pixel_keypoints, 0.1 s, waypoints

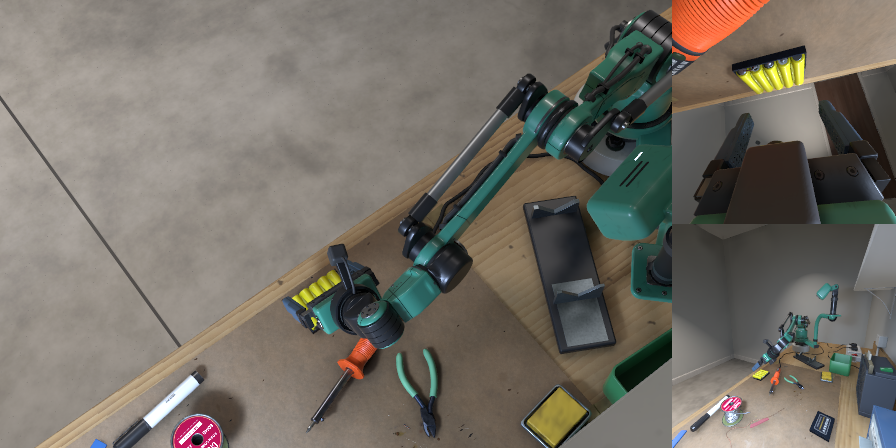R -19 78 1382, -38 -18 91, -82 52 -24, 76. Camera 1341, -4 -43 -90

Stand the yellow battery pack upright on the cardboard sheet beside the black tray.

R523635509515566507453630508
